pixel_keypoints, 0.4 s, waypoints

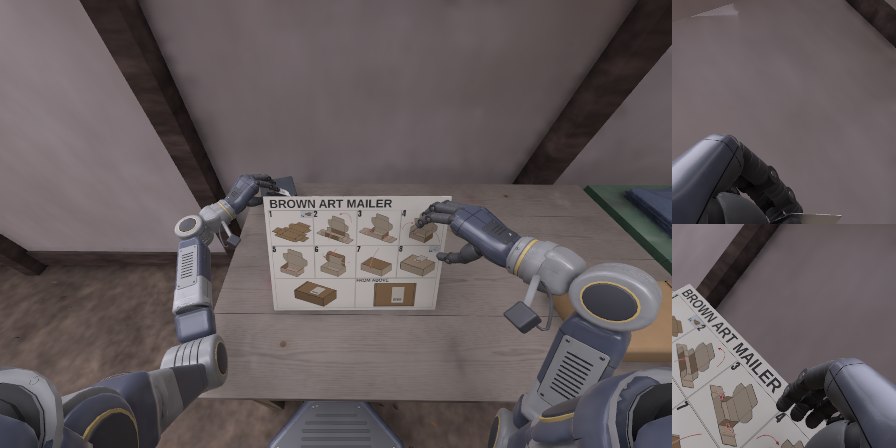R 189 29 468, -32 20 92, -47 -88 2, 58, tips 15 10 125, 21 83 126, 4 84 126, -12 84 122, -27 86 109. L -183 -99 714, 57 -15 81, -33 86 39, 0, tips 15 -40 123, 21 -51 125, 4 -52 124, -12 -49 121, -28 -49 109. Base. Head 0 48. Camera 624, 0 -67 -75

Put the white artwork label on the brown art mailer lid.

R652504499606550499585493500t500500500i500500499m500500500r500500500l500500500 L398439458435442464437433464t501491497i499507497m501502499r500500500l500500500 B500500500 E499500
